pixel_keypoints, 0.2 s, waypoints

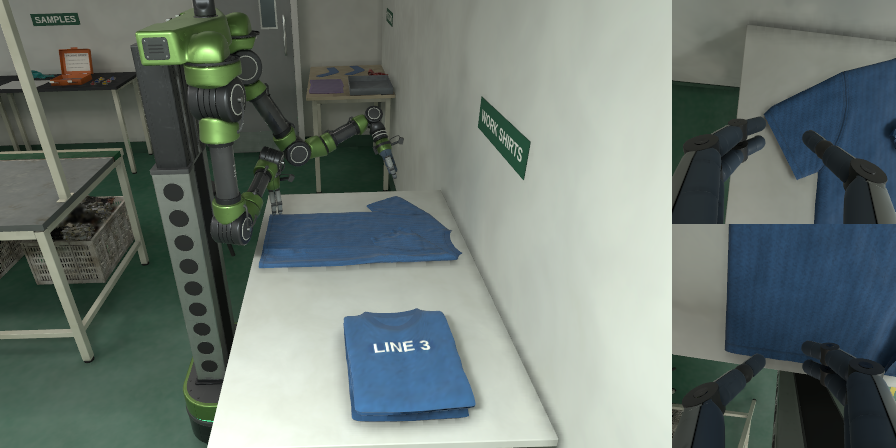R -230 -61 1852, 6 87 48, 28 45 -85, 39, tips 0 -29 146, 12 27 146, -12 27 146. L 234 -212 1991, 38 81 46, 2 49 -87, 40, tips 0 29 145, 12 -28 146, -12 -28 146. Base. Camera 927, -3 -87 -49

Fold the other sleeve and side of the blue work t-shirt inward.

R434431518437468520439479515i500500500m500500500 L550393507558438505556427510t500499500i500500500m500500500 B500500500
